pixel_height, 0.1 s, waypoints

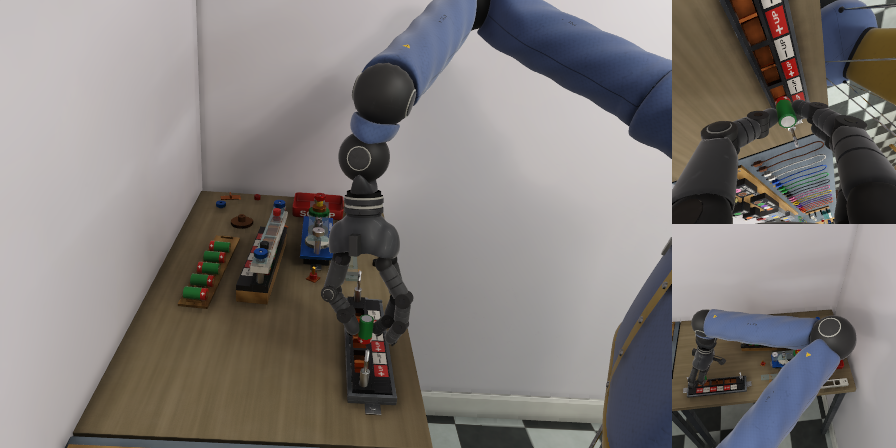R 85 522 701, 8 96 -27, 92 -18 -35, 30, tips 0 -18 177, 15 19 179, -15 50 178. Base. Camera 611, 3 45 89, 100 -8 0

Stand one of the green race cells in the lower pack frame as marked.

R362330075500500500485t500506498i500490497m500500500 B500500500
